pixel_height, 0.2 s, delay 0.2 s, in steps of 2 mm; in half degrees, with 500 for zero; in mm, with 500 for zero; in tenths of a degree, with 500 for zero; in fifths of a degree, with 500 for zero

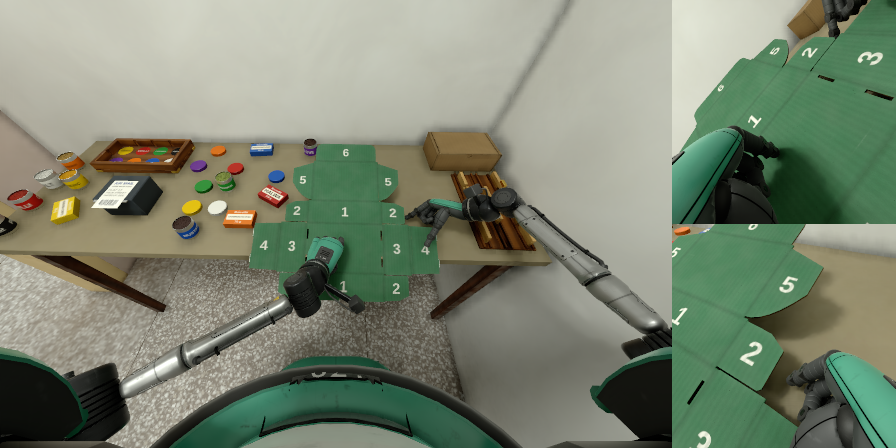R 237 530 384, -57 78 -27, -25 15 96, 70, tips 15 -12 123, 15 101 125, 6 44 74, -10 40 66, -22 39 60. L -8 553 298, 0 94 35, -37 33 -87, 72, tips 15 13 123, 15 -106 124, 6 -44 75, -10 -40 66, -21 -39 60. Base. Head 0 49. Camera 1344, 0 80 60, 100 0 0

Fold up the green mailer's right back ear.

R413226410500500500499t500500500i501504498m500500501r500500500l500500500 L332257394500500500498t502498501i500501500m501500500r500500501l500500500 B500500500 E499500
